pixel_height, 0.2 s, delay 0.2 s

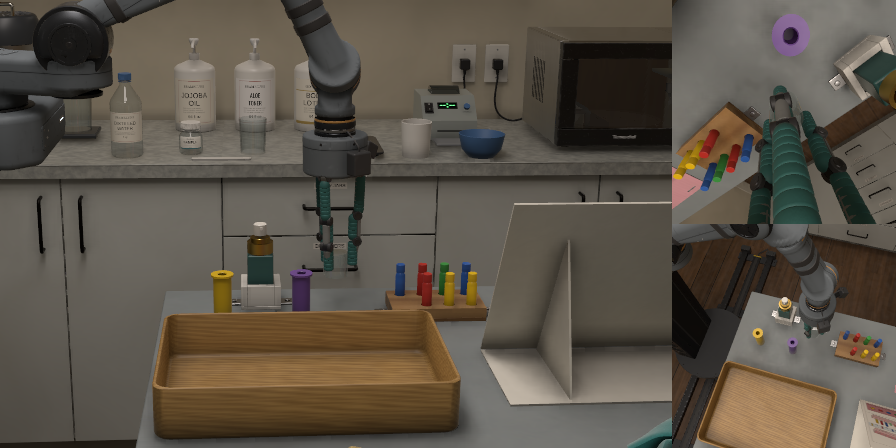R 6 532 1688, 2 100 0, -99 2 -11, 37. Camera 629, 0 27 96, 100 -1 0

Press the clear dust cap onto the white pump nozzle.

R294210165500500501491
